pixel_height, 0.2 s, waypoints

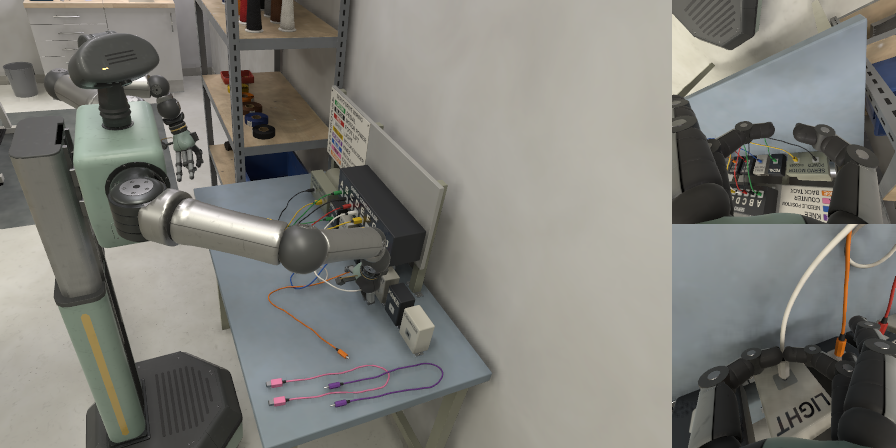R 156 980 1020, -3 90 43, -35 -41 84, 0, tips 0 -11 129, 23 77 145, 0 6 131, -23 77 145. L -444 866 1487, 36 92 -14, 15 9 98, 18, tips 0 19 129, 23 -101 131, 0 -17 130, -23 -96 135. Base. Camera 1020, 4 59 81, 100 -8 0

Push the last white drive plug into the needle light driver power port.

R364288040500500500501t500507495i500500500m500489494r500500500 L197168154t500499499i500497497m500500500r500495496 B500500500
